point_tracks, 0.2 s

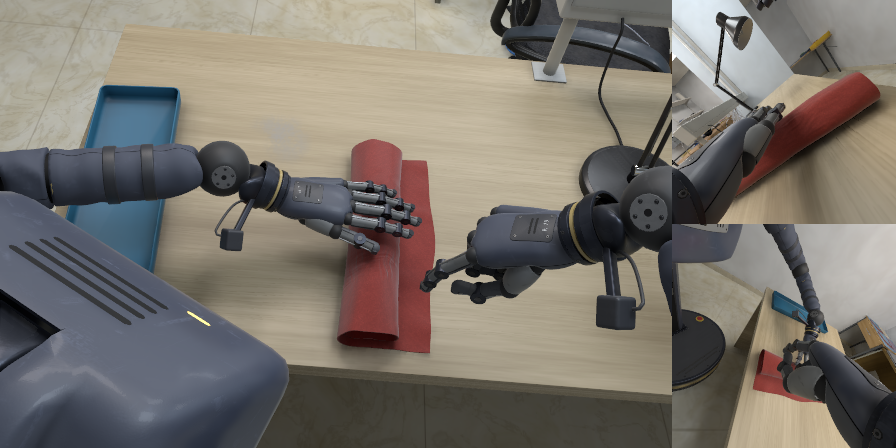R 163 78 735, -7 59 81, -93 -33 16, 0, tips 33 78 94, 29 110 121, 5 40 64, -10 38 58, -22 37 55. L 19 33 985, 38 57 73, -92 16 35, 30, tips 56 -104 75, 27 -143 97, 4 -153 102, -18 -145 97, -40 -122 85. Camera 821, 7 -59 -81
0: (515.8, 230.9, 0.639)
1: (493.3, 297.8, 0.734)
2: (475.6, 291.3, 0.737)
3: (0.033, 0.078, 0.094)
4: (0.029, 0.110, 0.121)
5: (0.005, 0.040, 0.064)
6: (-0.010, 0.038, 0.058)
7: (-0.022, 0.037, 0.055)
10: (315.3, 196.4, 0.897)
11: (332.7, 248.1, 0.994)
12: (364.3, 242.9, 0.976)
13: (0.056, -0.104, 0.075)
14: (0.027, -0.143, 0.097)
15: (0.004, -0.153, 0.102)
16: (-0.018, -0.145, 0.097)
17: (-0.040, -0.122, 0.085)

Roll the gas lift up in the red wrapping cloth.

0: (515.1, 230.9, 0.638)
1: (492.8, 297.8, 0.734)
2: (475.1, 291.3, 0.737)
3: (0.033, 0.078, 0.095)
4: (0.029, 0.111, 0.121)
10: (309.0, 202.1, 0.908)
11: (327.6, 252.9, 1.004)
12: (358.7, 247.6, 0.987)
13: (0.057, -0.104, 0.074)
14: (0.026, -0.143, 0.097)
16: (-0.017, -0.144, 0.098)
17: (-0.040, -0.123, 0.086)
